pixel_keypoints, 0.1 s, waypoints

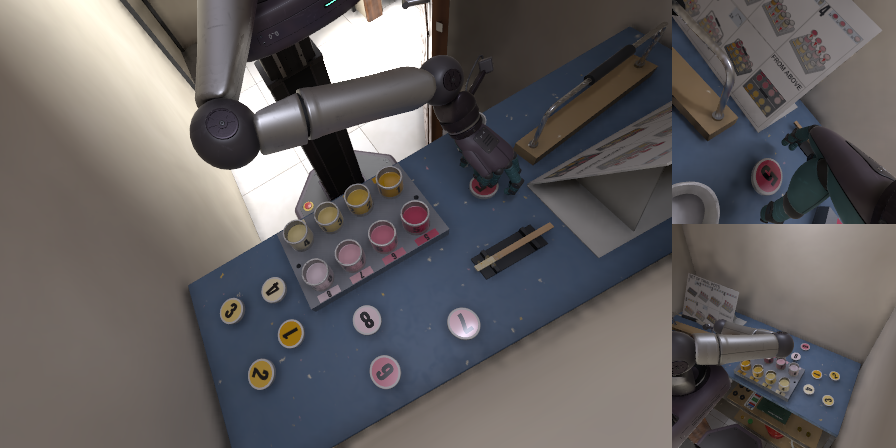R 310 -102 681, 24 40 89, 71 54 -44, 88, tips 15 -5 124, 24 98 126, 7 99 125, -10 40 66, -21 39 59. Base. Camera 697, -25 -40 -88

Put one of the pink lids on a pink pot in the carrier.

R659376517627412512672447516t500500500i500500500m500500500r500501499l500500500 B500500500
